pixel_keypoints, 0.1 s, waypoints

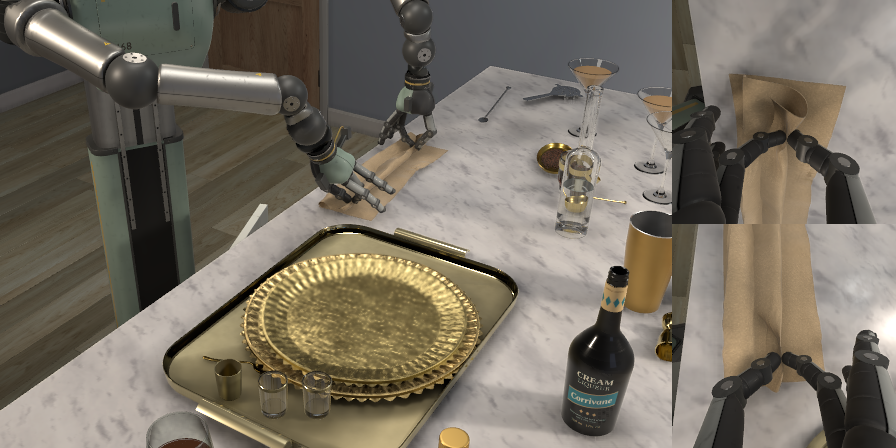R 33 -58 1751, 39 57 72, 86 5 -51, 0, tips 0 -13 146, 23 86 142, 0 5 148, -23 77 145. L 191 -198 1993, 0 87 50, 86 26 -45, 0, tips 0 12 143, 23 -78 145, 0 -5 142, -23 -78 145. Camera 861, 0 -86 -50

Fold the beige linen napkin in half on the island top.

R493405499510457499518458499t500500498i500511492m500505498r500517490 L579311500580380500573378500t500501501i500483490m500496502r500481489
